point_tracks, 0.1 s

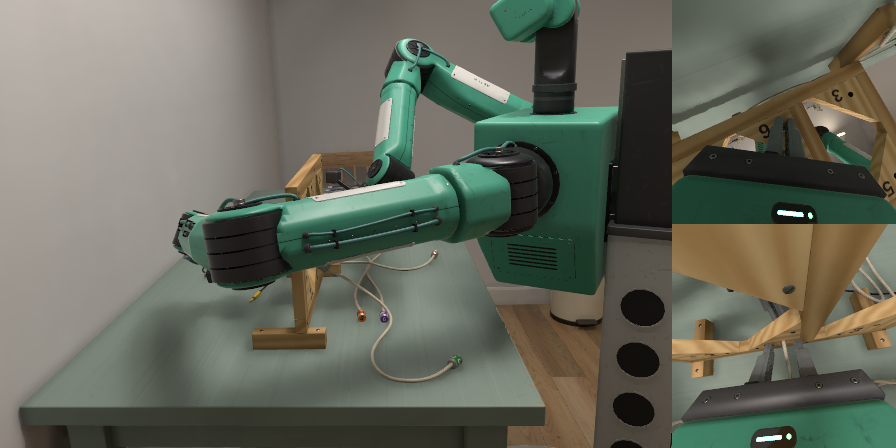R -20 74 1119, -59 76 26, 9 -26 96, 30. L -79 87 1130, 89 33 33, 4 -76 65, 5. Base. Camera 1243, -5 -97 -25
0: (361.5, 214.2, 1.087)
1: (323.5, 264.9, 1.094)
2: (326.2, 256.5, 1.143)
10: (239.0, 247.9, 1.090)
11: (296.0, 261.6, 1.138)
12: (294.9, 271.7, 1.122)
base: (0.000, 0.000, 0.000)

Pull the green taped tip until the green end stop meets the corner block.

0: (362.0, 214.0, 1.087)
1: (323.9, 264.6, 1.094)
2: (326.5, 256.3, 1.143)
10: (239.0, 247.7, 1.090)
11: (295.8, 262.4, 1.137)
12: (295.0, 270.5, 1.124)
